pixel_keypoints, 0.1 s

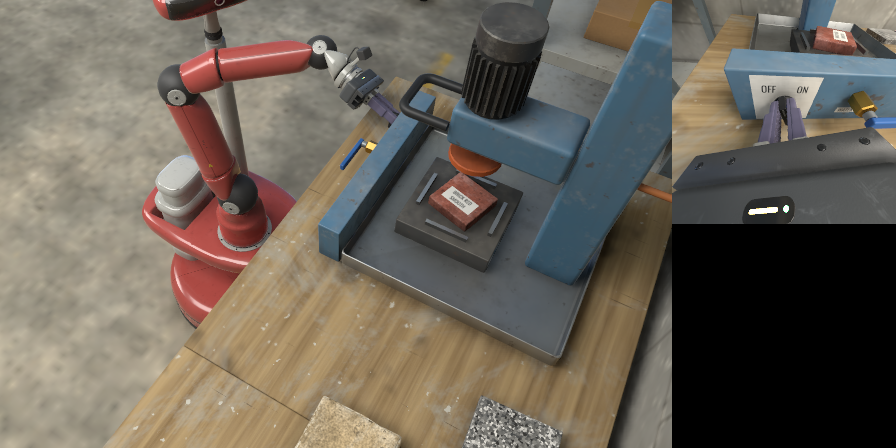R 131 -247 1330, 74 67 -4, -47 48 -74, 10. Camera 1849, 1 -59 -81

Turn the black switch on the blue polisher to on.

R515289495557336495554341502
